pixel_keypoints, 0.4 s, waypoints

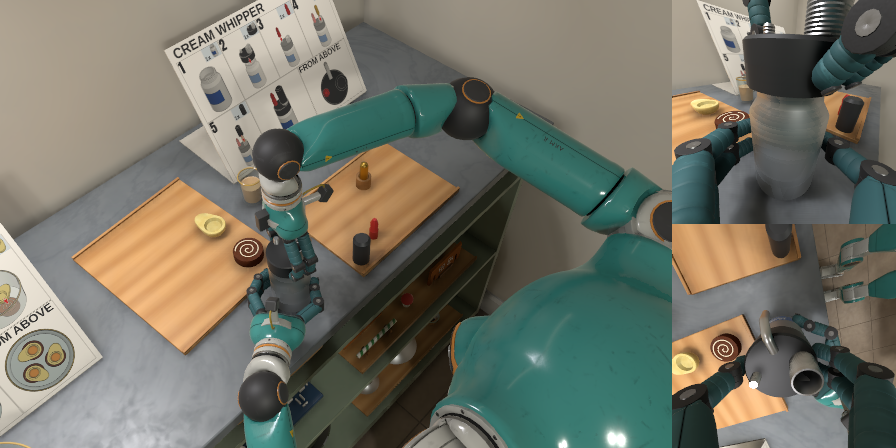R -80 52 1022, -1 63 78, 55 66 -52, 65, tips 0 -45 145, 12 37 146, -12 37 146. L -84 103 1082, 10 -65 76, 99 7 -7, 66, tips 0 45 146, 12 -38 147, -12 -38 147. Base. Camera 963, -1 -63 -78

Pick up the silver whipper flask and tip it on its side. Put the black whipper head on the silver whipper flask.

R446477502455520502447571503t500513499i500489499m500490499 L440665500472589501432584500t500486499i500511499m500512499 B500500500
